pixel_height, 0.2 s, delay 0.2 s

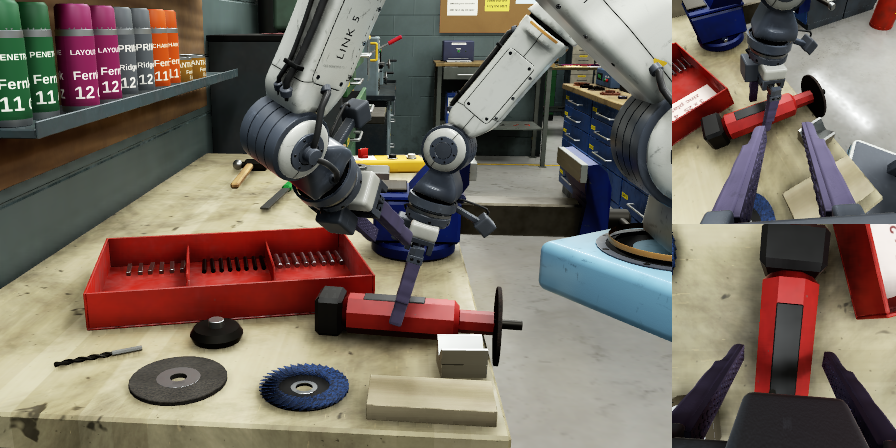R 95 397 982, -25 97 5, 18 0 98, 80. L 61 243 830, 45 58 68, 85 -5 -52, 36. Camera 444, 0 27 96, 100 0 0

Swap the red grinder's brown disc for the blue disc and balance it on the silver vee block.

R394320022500500500500 L386233201
